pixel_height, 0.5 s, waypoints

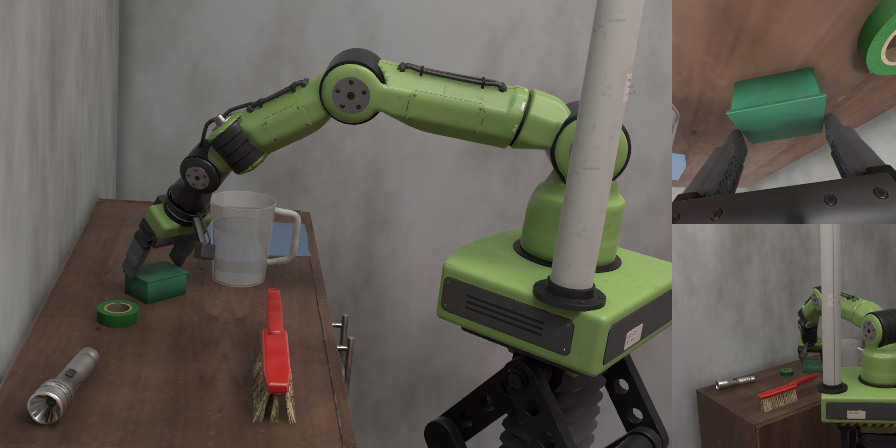R -245 548 1444, -39 84 37, -69 0 -73, 82. Camera 602, 3 30 95, 100 -9 0

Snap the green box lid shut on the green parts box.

R154257061499500499490
